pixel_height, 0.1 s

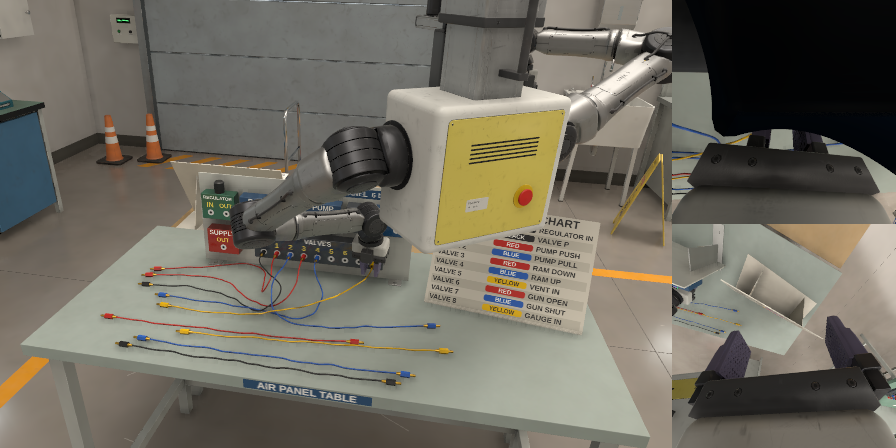R 500 302 1433, 0 100 0, 91 0 42, 94. L 119 738 1271, 7 98 18, 95 0 -33, 26. Base. Camera 828, 1 43 90, 100 -3 0

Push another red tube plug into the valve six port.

R511106525 L368272091498519501500 B500500500
